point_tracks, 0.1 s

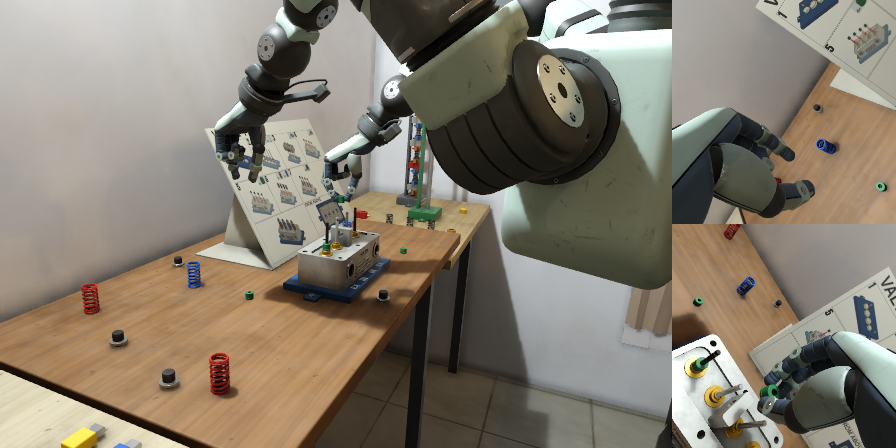R 10 -52 874, -2 96 28, -97 -8 22, 8, tips 13 28 104, 20 49 105, 5 48 105, -8 35 51. L -143 -78 747, -2 96 27, 81 18 -56, 13, tips 12 -21 104, 13 -57 106, 5 -36 62, -8 -33 55. Base. Camera 350, 3 -96 -27
0: (342.0, 127.1, 0.840)
1: (347.9, 194.8, 0.871)
2: (333.1, 193.8, 0.877)
3: (0.013, 0.028, 0.104)
4: (0.020, 0.049, 0.105)
5: (0.005, 0.048, 0.105)
6: (-0.008, 0.035, 0.051)
10: (240.3, 92.2, 0.715)
11: (250.4, 173.7, 0.738)
12: (235.5, 171.2, 0.756)
13: (0.012, -0.021, 0.104)
14: (0.013, -0.057, 0.106)
15: (0.005, -0.036, 0.062)
16: (-0.008, -0.033, 0.055)
base: (0.000, 0.000, 0.000)

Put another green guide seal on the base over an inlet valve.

0: (337.5, 137.4, 0.831)
1: (341.4, 205.4, 0.862)
2: (330.5, 204.6, 0.866)
3: (0.013, 0.032, 0.103)
4: (0.020, 0.047, 0.104)
5: (0.005, 0.047, 0.105)
6: (-0.008, 0.034, 0.051)
10: (240.0, 92.2, 0.714)
11: (250.1, 173.7, 0.738)
12: (235.2, 171.2, 0.756)
13: (0.013, -0.021, 0.104)
16: (-0.008, -0.034, 0.055)
